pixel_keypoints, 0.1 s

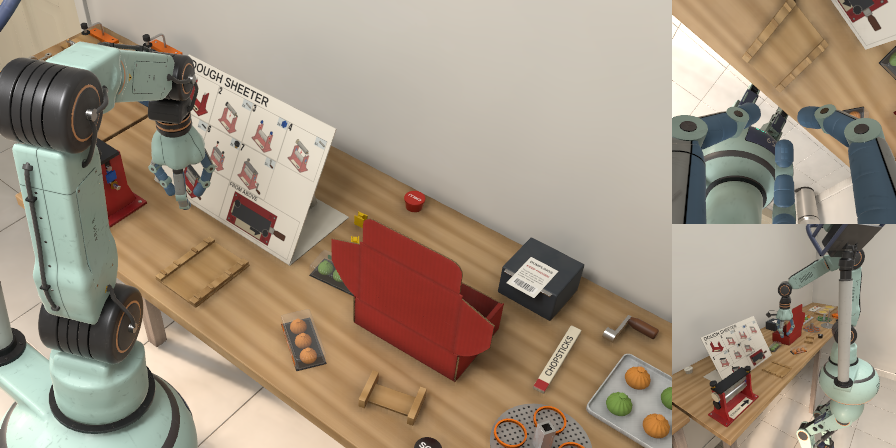R -270 -54 1488, 0 73 69, 90 30 -32, 35, tips 0 -32 146, 20 11 147, -19 11 146. Base. Camera 2076, 0 -73 -69

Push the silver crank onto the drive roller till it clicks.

R341375500t500500499i500500500m500500500 B490465494
